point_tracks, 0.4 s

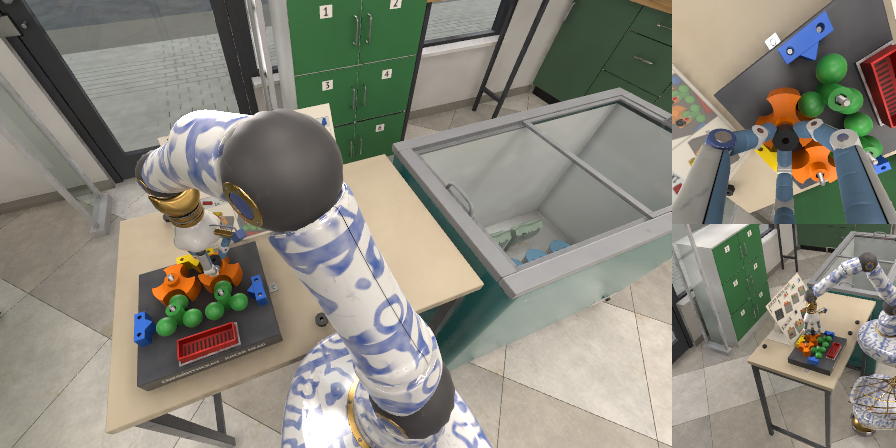R -267 79 677, 1 62 78, -68 58 -45, 22, tips 0 -18 145, 18 10 145, -15 10 145. Base. Head -21 51. Camera 693, 0 -63 -78
0: (193.2, 225.0, 0.583)
1: (221.3, 253.0, 0.686)
2: (205.0, 264.9, 0.667)
3: (0.000, -0.018, 0.145)
4: (0.018, 0.010, 0.145)
5: (-0.015, 0.010, 0.145)
base: (0.000, 0.000, 0.000)
head: (-0.359, 0.890)

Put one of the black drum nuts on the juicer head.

0: (194.2, 225.5, 0.583)
1: (219.8, 260.1, 0.675)
2: (208.2, 258.5, 0.678)
3: (0.001, 0.005, 0.132)
4: (-0.014, -0.008, 0.121)
5: (0.015, -0.004, 0.124)
